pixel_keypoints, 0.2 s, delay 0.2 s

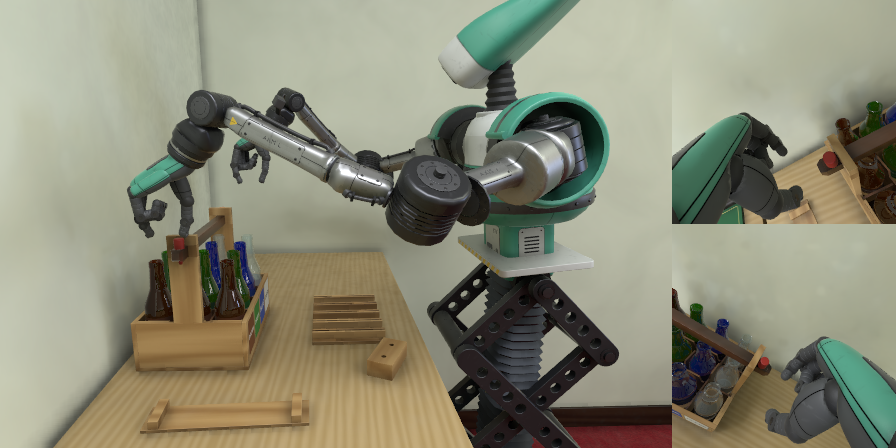R -214 -115 1105, 2 100 6, -100 2 -1, 24, tips 15 20 124, 15 74 125, 6 43 74, -10 40 66, -21 39 59. L -280 9 726, 0 92 39, 100 -1 1, 25, tips 15 -19 124, 15 -75 126, 7 -44 74, -10 -40 66, -22 -40 59. Base. Camera 1238, -1 -98 -21

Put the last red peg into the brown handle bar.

done
